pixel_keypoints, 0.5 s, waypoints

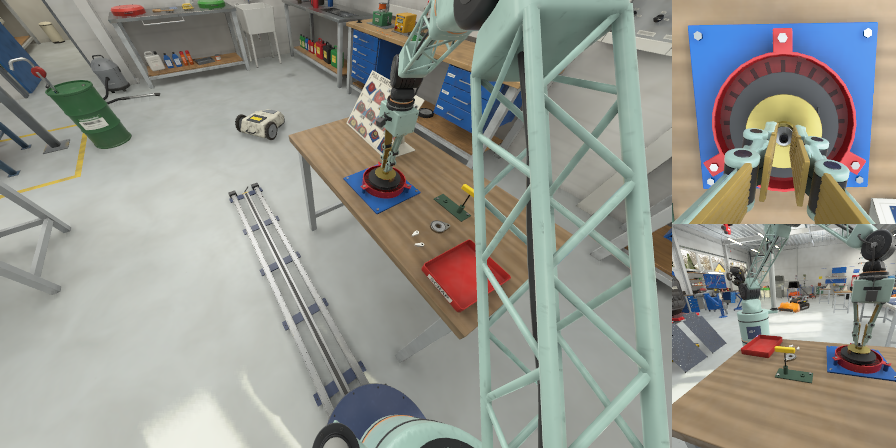R 216 -250 943, 0 62 78, -38 -72 58, 16. Base. Camera 696, 0 -62 -78

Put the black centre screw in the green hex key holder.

R555371500548414501551406500 B500500500
